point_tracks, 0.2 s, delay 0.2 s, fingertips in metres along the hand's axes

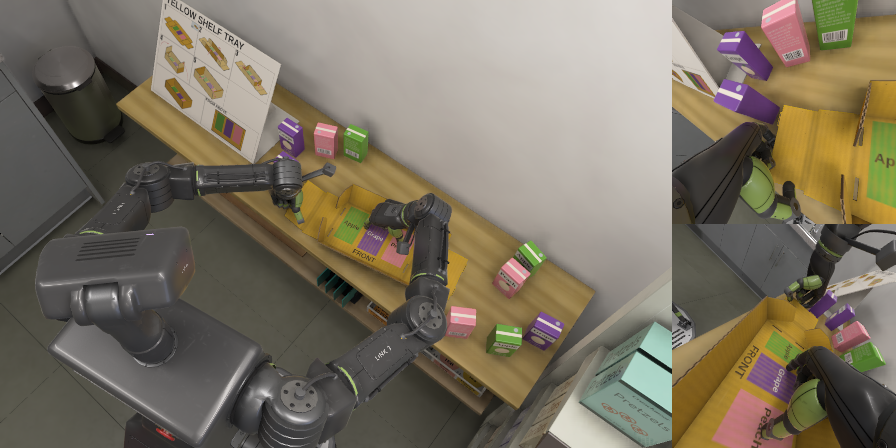R 120 29 1459, 2 47 88, -86 -44 26, 58, tips 15 -3 125, 12 97 126, 6 44 72, -10 40 65, -21 39 59. L -99 -27 1483, 13 75 65, 28 60 -75, 29, tips 16 -17 107, 16 -78 107, 6 -43 74, -10 -40 66, -22 -39 59. Base. Camera 2116, -1 -47 -88
0: (384.9, 211.4, 1.353)
1: (396.0, 241.3, 1.448)
2: (369.0, 227.6, 1.469)
3 thumb: (0.015, -0.003, 0.125)
4 index: (0.012, 0.097, 0.126)
5 middle: (0.006, 0.044, 0.072)
6 ring: (-0.010, 0.040, 0.065)
7 little: (-0.021, 0.039, 0.059)
10: (288.2, 175.3, 1.405)
11: (298.8, 218.2, 1.465)
12: (294.4, 207.0, 1.501)
13 thumb: (0.016, -0.017, 0.107)
14 index: (0.016, -0.078, 0.107)
15 middle: (0.006, -0.043, 0.074)
16 ring: (-0.010, -0.040, 0.066)
17 little: (-0.022, -0.039, 0.059)
base: (0.000, 0.000, 0.000)

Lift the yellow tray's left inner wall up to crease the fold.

0: (382.8, 216.9, 1.370)
1: (395.9, 247.4, 1.463)
2: (368.1, 234.0, 1.486)
3 thumb: (0.015, -0.005, 0.125)
4 index: (0.015, 0.097, 0.126)
6 ring: (-0.010, 0.041, 0.064)
10: (286.3, 177.7, 1.389)
11: (299.3, 220.6, 1.448)
12: (300.9, 208.0, 1.485)
13 thumb: (0.016, -0.016, 0.107)
14 index: (0.016, -0.077, 0.107)
17 little: (-0.021, -0.039, 0.059)
